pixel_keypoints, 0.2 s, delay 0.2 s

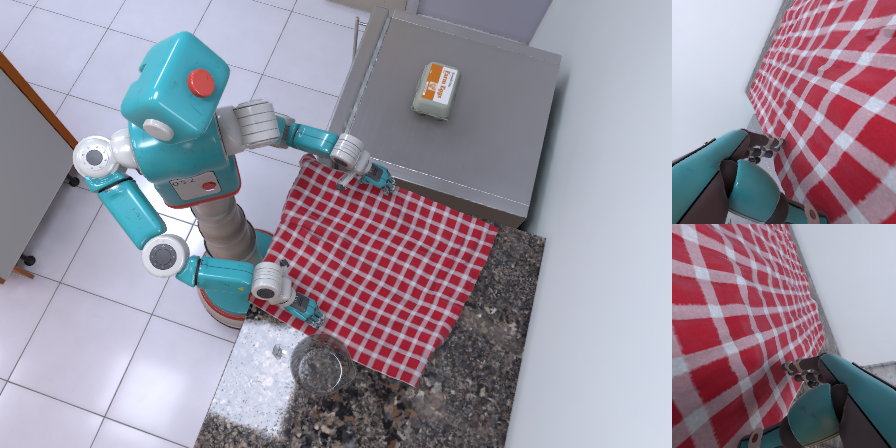R -71 199 1200, -7 49 87, 96 27 -8, 63, tips 10 -8 81, 14 67 83, 3 70 83, -8 70 80, -18 68 68. L 96 -90 1314, 2 25 97, -92 -37 11, 63, tips 10 8 81, 13 -67 83, 3 -70 83, -9 -70 80, -18 -68 68. Camera 2122, 3 -36 -93

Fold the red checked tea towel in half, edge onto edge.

R469601501t500500500i500502499r500500500l500501499 L540419500t500500500i500498499m500501500r500500500l500499499
